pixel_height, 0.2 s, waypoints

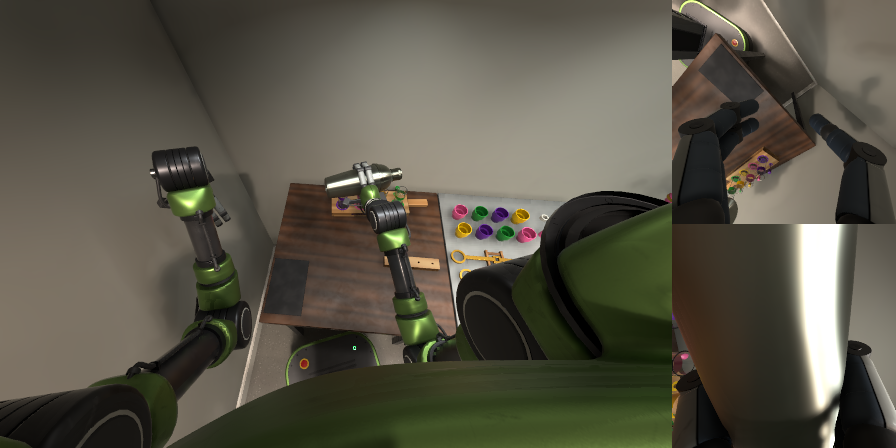R 72 595 536, -25 0 97, 0 -100 0, 35, tips 0 -36 143, 12 16 143, -12 17 143. L -326 563 365, 0 100 0, -66 0 75, 56, tips 0 37 146, 12 -35 146, -12 -35 146. Base. Head -15 60. Camera 885, 0 87 50, 100 0 0

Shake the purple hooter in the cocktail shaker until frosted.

R355170291500498500485t500536489i500475489m500472488 L214210322500500500501t500500499i500499500m500499500 B500500500
